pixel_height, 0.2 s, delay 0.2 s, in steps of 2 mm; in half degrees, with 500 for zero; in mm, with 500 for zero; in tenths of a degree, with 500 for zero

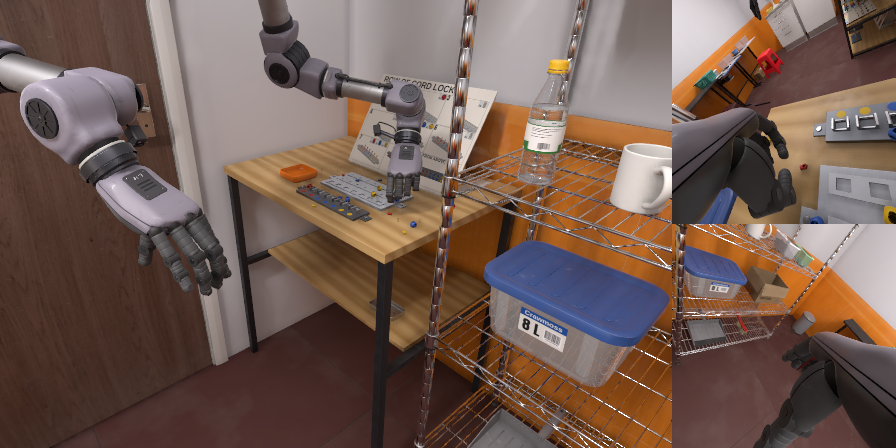R -205 303 478, 0 100 0, 94 0 -35, 96, tips 15 -12 123, 26 105 124, 5 106 125, -16 106 122, -40 102 103. L 142 435 974, 0 100 0, 24 0 97, 4, tips 15 -33 109, 22 -60 110, 5 -43 74, -11 -40 66, -27 -38 59. Base. Camera 1273, 0 45 89, 100 1 0

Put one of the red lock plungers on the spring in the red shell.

R180265484t500500500i500500500r500500500 L392206411500507500501t500500500i500500500m500500500r500500500l500500500 B500500500
